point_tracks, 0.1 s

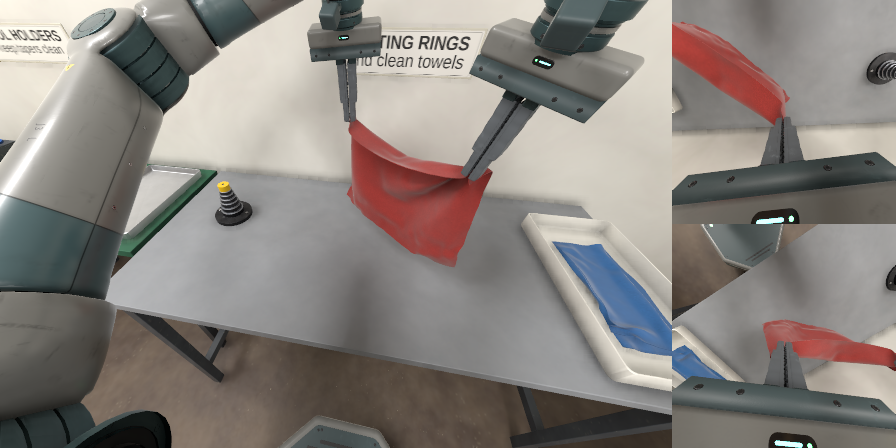R 214 -85 365, -4 56 83, -65 -64 40, 2. L 32 -254 546, 11 60 80, -99 -2 15, 3. Base. Camera 1350, 0 -73 -68
0: (529.6, 87.4, 0.265)
1: (480.2, 171.7, 0.360)
2: (467.3, 163.8, 0.369)
10: (345.1, 52.6, 0.450)
11: (344.0, 113.6, 0.547)
12: (353.8, 113.1, 0.544)
base: (0.000, 0.000, 0.000)

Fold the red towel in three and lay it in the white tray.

0: (525.0, 99.0, 0.232)
1: (468.3, 189.8, 0.326)
2: (458.7, 180.0, 0.336)
10: (366.6, 53.0, 0.449)
11: (362.2, 113.1, 0.548)
12: (372.5, 114.0, 0.541)
